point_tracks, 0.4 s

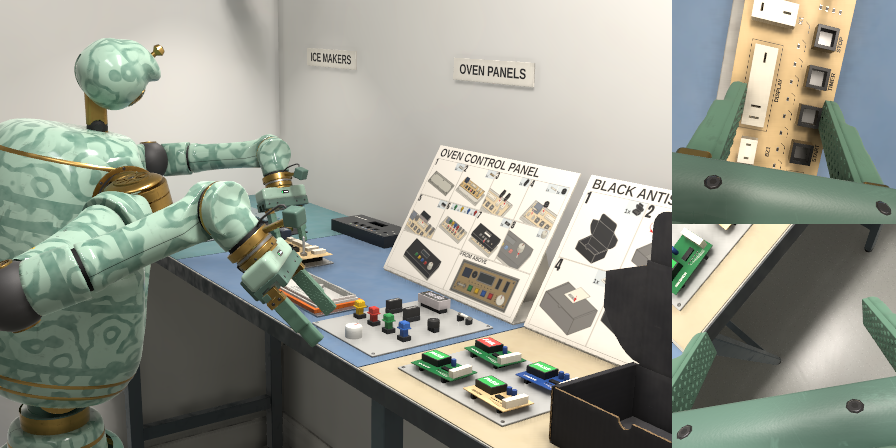R -23 133 1256, 67 74 9, -14 25 -96, 110. L -105 34 2084, 22 96 -15, -85 12 -51, 55. Base. Camera 556, 0 -97 -23
0: (259.9, 255.6, 1.245)
1: (325.7, 303.1, 1.318)
2: (310.7, 336.2, 1.194)
10: (278.5, 187.9, 2.102)
11: (275.1, 239.8, 2.065)
12: (303.4, 235.8, 2.103)
base: (0.000, 0.000, 0.000)

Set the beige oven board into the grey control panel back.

0: (259.8, 255.8, 1.244)
1: (325.6, 303.2, 1.318)
2: (310.6, 336.4, 1.194)
10: (279.0, 189.3, 2.021)
11: (277.7, 243.1, 1.987)
12: (303.2, 239.3, 2.020)
